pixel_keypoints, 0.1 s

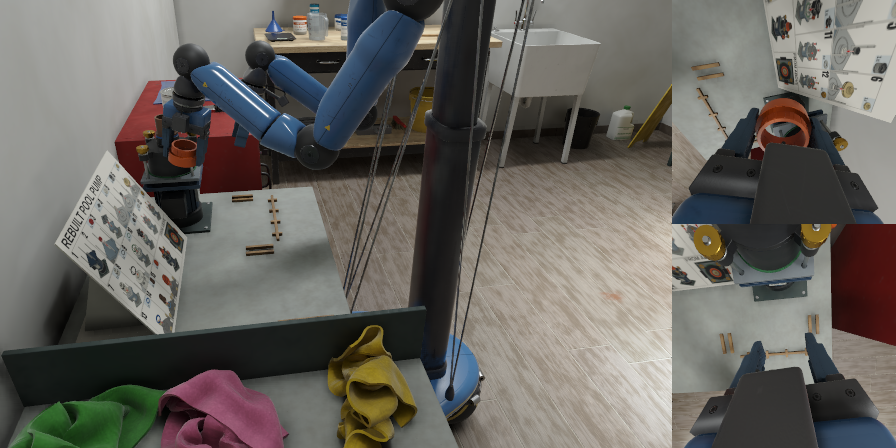R -263 -234 1370, -32 86 41, -26 -49 83, 58. L -358 -163 1190, -23 81 54, -96 -28 0, 69. Base. Camera 724, 1 -86 -50

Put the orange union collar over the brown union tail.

R414307500404378500402363500 L345294514322359507357370523 B500500500
